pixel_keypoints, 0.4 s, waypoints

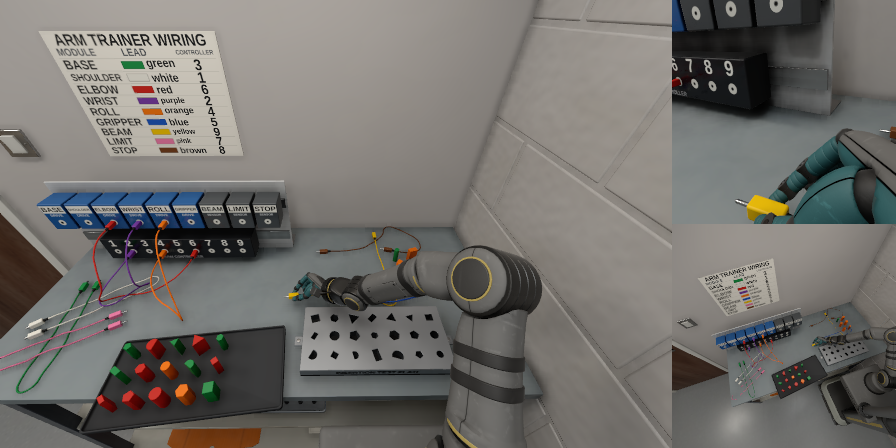R -113 199 745, -74 60 32, -18 -62 76, 2, tips 14 29 104, 13 50 106, 6 38 53. Base. Camera 666, 0 -77 -63

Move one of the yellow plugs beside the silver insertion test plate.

R488574511459610520459604512t501507498i501493498m500500500 B500500500
